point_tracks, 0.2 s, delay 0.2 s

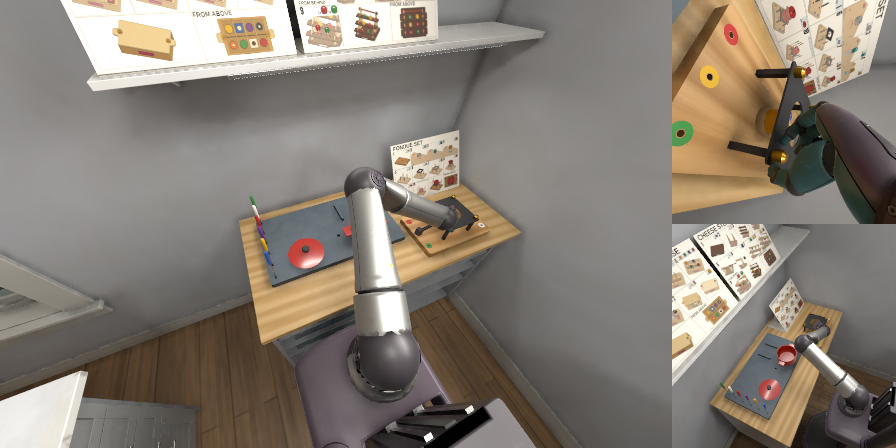R 473 8 936, 65 49 58, -5 -73 68, 16, tips 16 26 124, 15 70 125, 7 43 72, -10 39 64, -21 39 58. Base. Camera 832, 0 -65 -76
0: (437.0, 209.8, 0.867)
1: (450.0, 228.2, 0.923)
2: (446.6, 221.8, 0.948)
3: (0.016, 0.026, 0.124)
4: (0.015, 0.070, 0.125)
5: (0.007, 0.043, 0.072)
6: (-0.010, 0.039, 0.064)
7: (-0.021, 0.039, 0.058)
base: (0.000, 0.000, 0.000)

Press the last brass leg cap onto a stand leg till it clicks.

0: (449.1, 204.1, 0.844)
1: (451.9, 226.3, 0.916)
2: (448.5, 220.0, 0.940)
4: (0.015, 0.069, 0.125)
5: (0.007, 0.044, 0.074)
6: (-0.010, 0.040, 0.065)
7: (-0.021, 0.039, 0.059)
